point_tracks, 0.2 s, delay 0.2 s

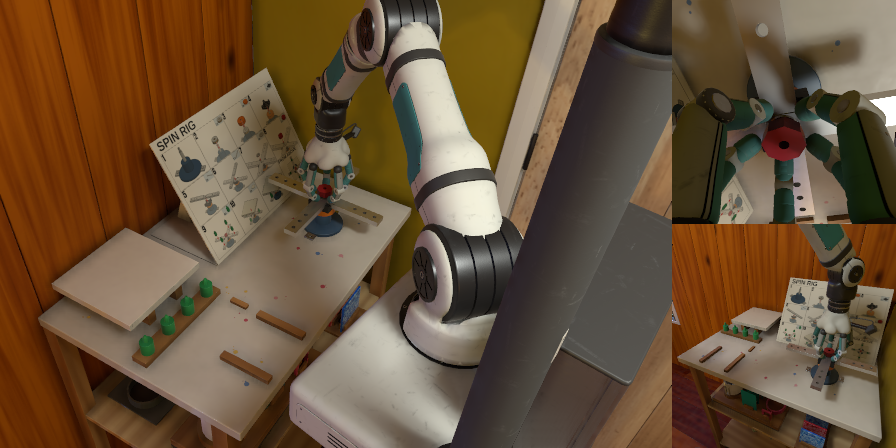R -26 -78 1407, -7 76 65, -8 64 -76, 41, tips 0 -28 146, 27 -9 147, 17 23 146, -17 23 146, -28 -9 146. Base. Camera 952, 7 -76 -65
0: (326.8, 146.1, 1.329)
1: (325.0, 181.8, 1.430)
2: (322.6, 197.5, 1.384)
3: (0.000, -0.028, 0.146)
4: (0.027, -0.009, 0.147)
5: (0.017, 0.023, 0.146)
6: (-0.017, 0.023, 0.146)
7: (-0.028, -0.009, 0.146)
base: (0.000, 0.000, 0.000)

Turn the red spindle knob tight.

0: (326.7, 145.9, 1.330)
1: (323.6, 182.1, 1.429)
2: (324.1, 197.1, 1.385)
3: (0.000, -0.025, 0.146)
4: (0.024, -0.008, 0.146)
5: (0.016, 0.022, 0.146)
6: (-0.016, 0.021, 0.146)
7: (-0.026, -0.008, 0.146)
